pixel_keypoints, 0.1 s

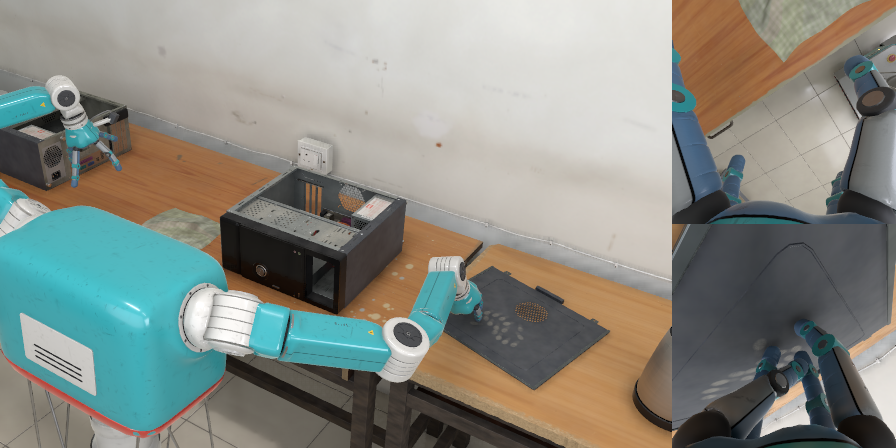R 326 214 1817, 39 51 76, 63 -75 18, 0, tips 0 20 113, 22 0 130, 0 23 130, -14 0 130. L -614 -152 1940, 17 75 64, 92 11 -37, 124, tips 0 69 123, 96 0 108, 0 -69 123, -90 0 114. Camera 1137, 3 -85 -52

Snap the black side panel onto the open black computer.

R629593519639631518644622518t500502497i499500500m500496500r496500501 L243352501283414501239407500t500499499i500500500m500501500r496500496
